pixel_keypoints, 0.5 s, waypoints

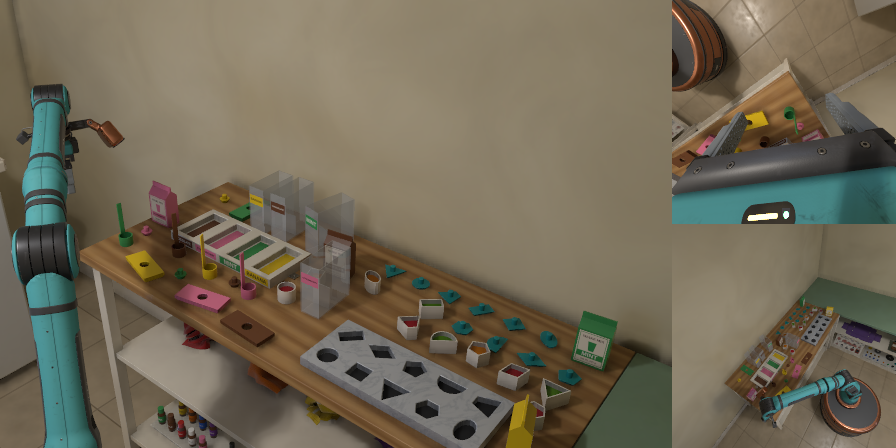R -729 -118 1921, -2 87 50, -51 -44 74, 110. Base. Camera 1103, 2 -87 -50

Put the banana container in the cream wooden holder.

R232372504244442512236424495
